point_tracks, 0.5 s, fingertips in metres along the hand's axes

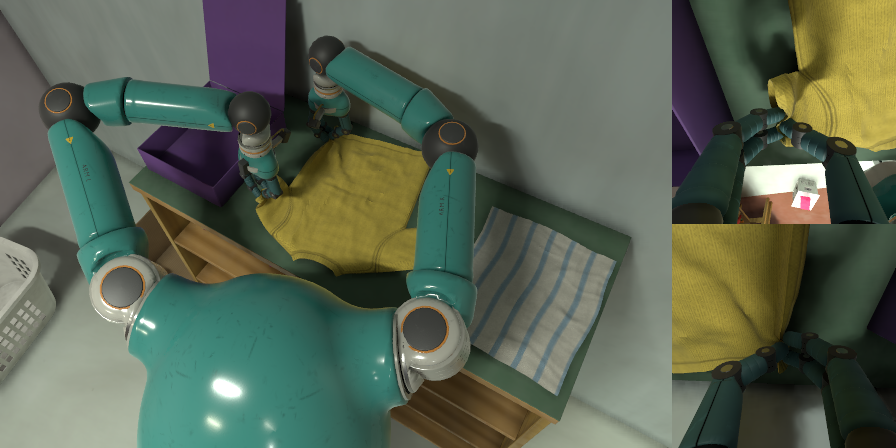R -13 -203 1191, 2 49 87, -93 -32 19, 0, tips 0 -4 141, 12 7 144, -12 4 144. L -148 -67 1089, -1 52 86, 72 60 -35, 0, tips 0 4 141, 12 -7 145, -12 -6 145. Base. Camera 1758, -6 -55 -83
0: (328.1, 97.0, 1.086)
1: (333.5, 134.9, 1.189)
2: (325.4, 132.5, 1.193)
3 thumb: (0.000, -0.004, 0.141)
4 index: (0.012, 0.007, 0.144)
5 middle: (-0.012, 0.004, 0.144)
10: (256.8, 154.6, 0.987)
11: (266.9, 193.7, 1.086)
12: (260.4, 188.2, 1.093)
13 thumb: (0.000, 0.004, 0.141)
14 index: (0.012, -0.007, 0.145)
15 middle: (-0.012, -0.006, 0.145)
base: (0.000, 0.000, 0.000)

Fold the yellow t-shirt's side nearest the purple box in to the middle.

0: (337.3, 94.3, 1.069)
1: (337.1, 132.0, 1.174)
2: (328.9, 128.9, 1.176)
3 thumb: (0.000, 0.015, 0.130)
4 index: (0.012, -0.012, 0.135)
5 middle: (-0.012, -0.012, 0.135)
10: (269.4, 149.0, 0.957)
11: (272.9, 188.4, 1.058)
12: (266.1, 182.3, 1.064)
13 thumb: (0.000, -0.015, 0.130)
14 index: (0.012, 0.011, 0.136)
15 middle: (-0.012, 0.012, 0.135)
base: (0.000, 0.000, 0.001)
